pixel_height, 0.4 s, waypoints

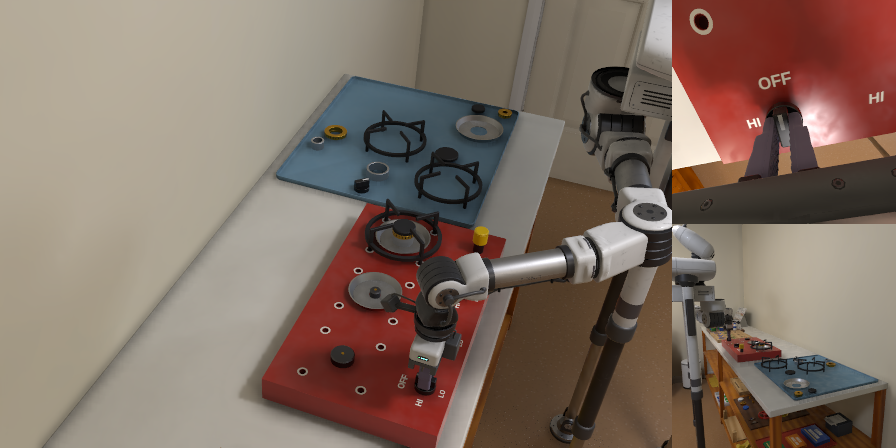R 194 1079 939, 0 100 0, 36 0 93, 12. Base. Camera 1164, 2 62 78, 100 -4 0

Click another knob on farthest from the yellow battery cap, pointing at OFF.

R425377085501501500510 B500500500
